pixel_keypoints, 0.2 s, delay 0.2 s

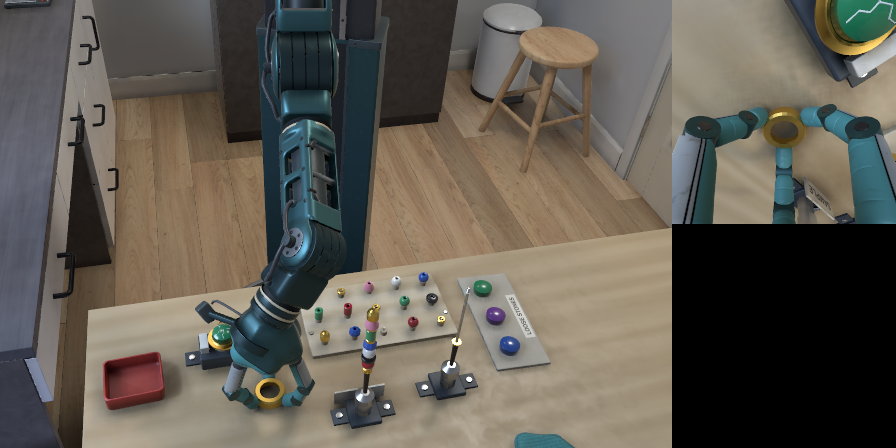R -93 232 976, -3 75 66, 81 -37 46, 39, tips 0 -27 152, 24 14 152, -25 14 152. Base. Camera 835, 3 -75 -66

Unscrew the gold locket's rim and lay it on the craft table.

R429653491413754490451721494t500497500i502502500m497502500 B500500500
